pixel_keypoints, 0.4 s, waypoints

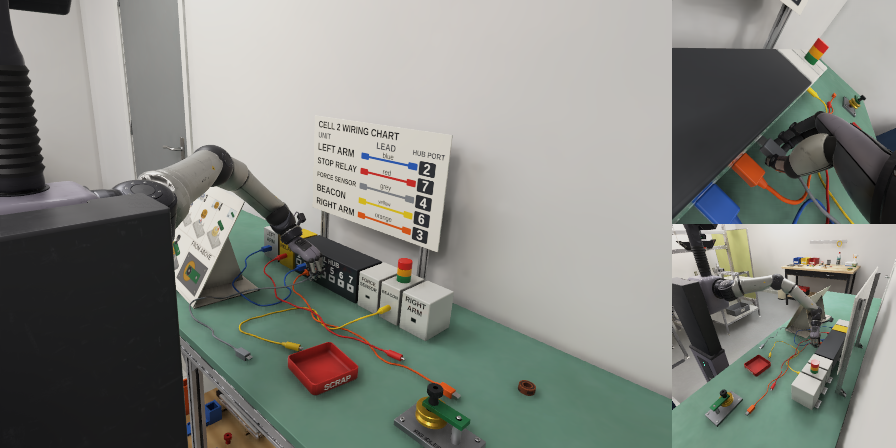R -59 140 1255, 12 87 47, 76 22 -61, 12, tips 13 27 105, 18 51 106, 3 51 106, -11 45 102. Base. Camera 585, 4 -95 -32

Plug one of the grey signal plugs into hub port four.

R473517503477570500482573506t501517495i499490497m501495497r500499500 B500500500
